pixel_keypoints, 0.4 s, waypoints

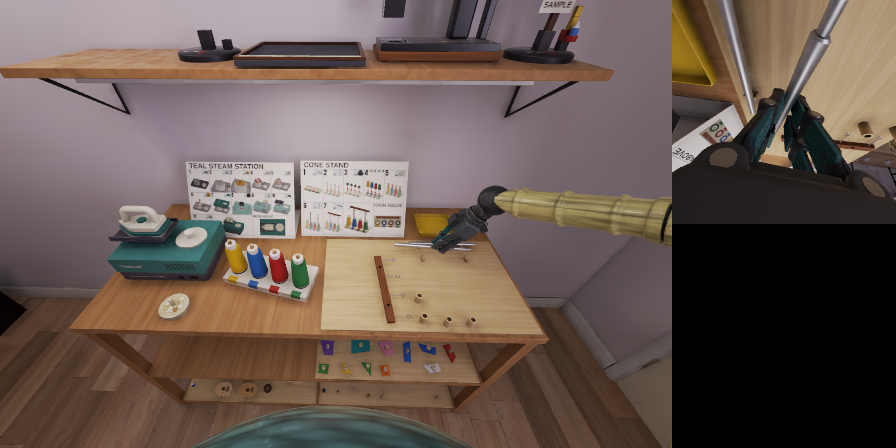R 367 73 906, -41 61 68, -24 64 -73, 13. Base. Camera 743, 0 -75 -66

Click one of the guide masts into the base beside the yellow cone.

R589487474575521477573526490 B500500500
